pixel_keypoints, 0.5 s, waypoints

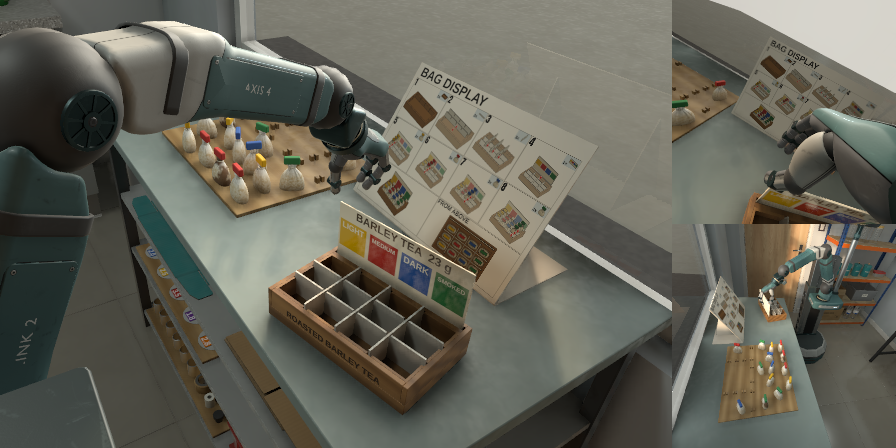R 23 -67 905, -22 63 74, 82 -29 49, 39, tips 15 20 124, 21 73 125, 4 74 125. Base. Camera 642, 5 -82 -57

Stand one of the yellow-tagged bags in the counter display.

R468352613427408609455411604t500500500i500500500m500500500 B500500500
